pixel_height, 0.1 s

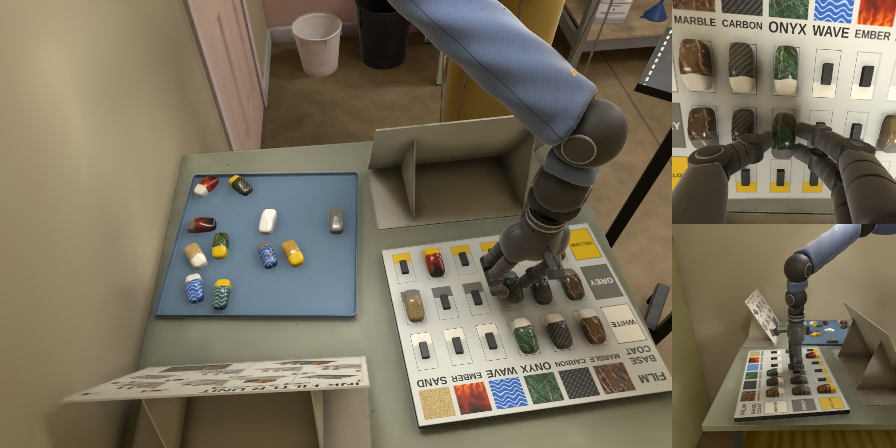R 280 817 485, -4 100 0, -99 -4 -11, 23, tips 0 -23 176, 15 22 178, -15 22 178. Base. Camera 886, -5 79 61, 100 6 0

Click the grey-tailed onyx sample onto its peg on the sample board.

R512281063500500500485t500527488i500480492m500479492 B500500500
